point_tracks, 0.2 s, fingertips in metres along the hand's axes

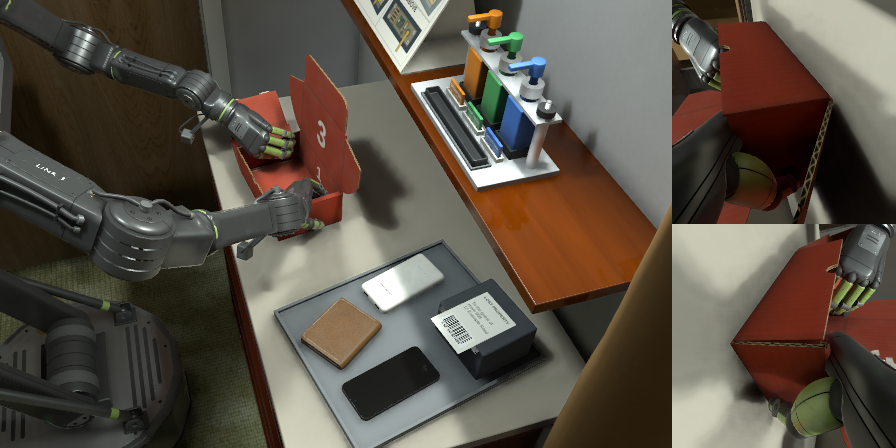R -37 -7 1332, 56 35 75, -41 -66 62, 4, tips 16 37 123, 18 55 125, 5 56 124, -12 57 122, -28 57 109. L -110 -155 1454, 75 19 64, -37 -68 64, 0, tips 16 -36 125, 21 -50 125, 4 -50 124, -13 -48 121, -27 -50 109. Base. Camera 1781, 1 -69 -72
0: (277.9, 195.9, 1.242)
1: (318.6, 223.3, 1.325)
2: (313.8, 215.3, 1.339)
3 thumb: (0.016, 0.037, 0.123)
4 index: (0.018, 0.055, 0.125)
5 middle: (0.005, 0.056, 0.124)
6 ring: (-0.012, 0.057, 0.122)
7 little: (-0.028, 0.057, 0.109)
10: (236.5, 135.2, 1.378)
11: (282.2, 147.8, 1.460)
12: (285.1, 153.5, 1.447)
13 thumb: (0.016, -0.036, 0.125)
14 index: (0.021, -0.050, 0.125)
15 middle: (0.004, -0.050, 0.124)
16 ring: (-0.013, -0.048, 0.121)
17 little: (-0.027, -0.050, 0.109)
base: (0.000, 0.000, 0.000)

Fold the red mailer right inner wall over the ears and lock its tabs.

0: (273.9, 203.1, 1.255)
1: (318.1, 226.9, 1.334)
2: (314.0, 220.3, 1.347)
3 thumb: (0.021, 0.065, 0.110)
4 index: (0.019, 0.037, 0.117)
5 middle: (0.005, 0.047, 0.120)
6 ring: (-0.012, 0.052, 0.120)
7 little: (-0.027, 0.054, 0.109)
10: (236.8, 137.2, 1.384)
11: (282.0, 149.9, 1.467)
12: (285.0, 155.7, 1.454)
13 thumb: (0.021, -0.052, 0.119)
14 index: (0.020, -0.044, 0.123)
15 middle: (0.004, -0.048, 0.123)
16 ring: (-0.012, -0.046, 0.121)
